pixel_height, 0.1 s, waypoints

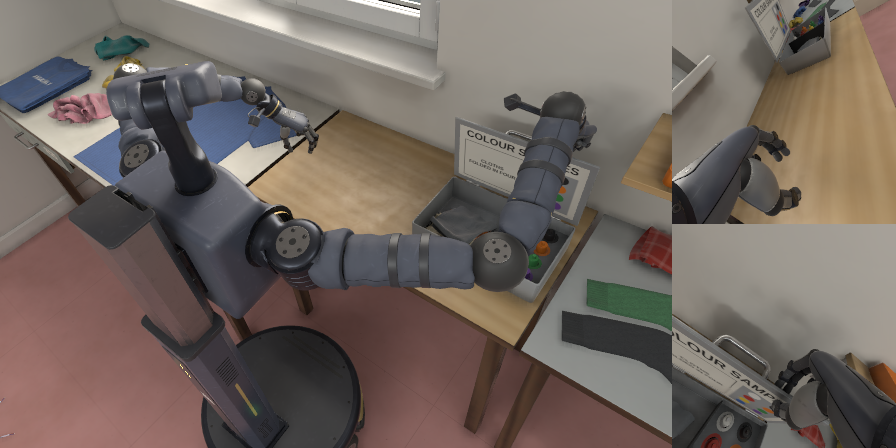R 407 728 798, 3 100 4, 64 -5 77, 14, tips 15 32 124, 24 61 125, 6 61 125, -10 40 66, -22 39 60. L -211 904 1120, 0 100 -1, -100 0 8, 46, tips 15 -16 124, 24 -77 125, 6 -77 125, -10 -41 65, -21 -39 59. Base. Camera 1006, -8 75 66, 99 11 0

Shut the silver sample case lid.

R553158276502500499501t500500500i501500500m500500500r500500500l500500500 L299147102500500500501t500501500i500500500m500500500r500500500l500500499 B500500500
